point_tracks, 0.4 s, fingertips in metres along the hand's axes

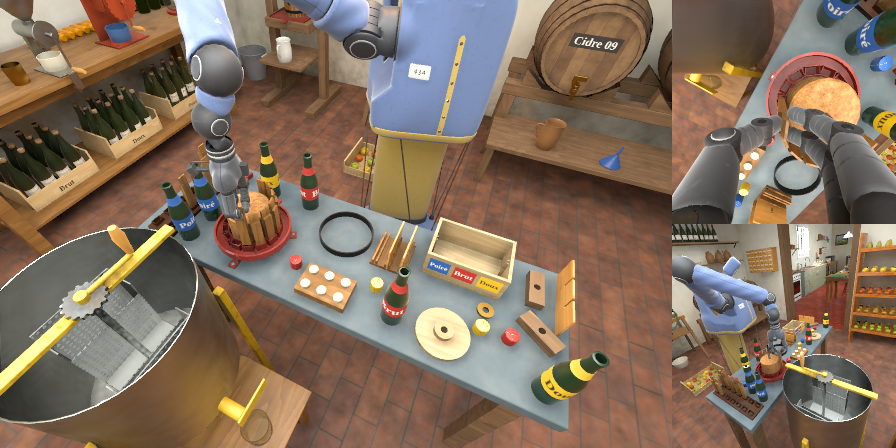R -256 -36 855, -2 66 75, -5 -75 66, 3, tips 0 -13 177, 15 13 178, -15 12 178. Base. Camera 824, 1 -66 -75
0: (226.9, 173.9, 0.765)
1: (236.6, 212.6, 0.848)
2: (237.9, 206.2, 0.863)
3 thumb: (0.000, -0.013, 0.177)
4 index: (0.015, 0.013, 0.178)
5 middle: (-0.015, 0.012, 0.178)
base: (0.000, 0.000, 0.000)

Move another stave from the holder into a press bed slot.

0: (228.1, 178.3, 0.775)
1: (237.7, 215.6, 0.859)
2: (238.7, 210.1, 0.872)
3 thumb: (0.000, -0.006, 0.173)
4 index: (0.015, 0.009, 0.176)
5 middle: (-0.015, 0.006, 0.175)
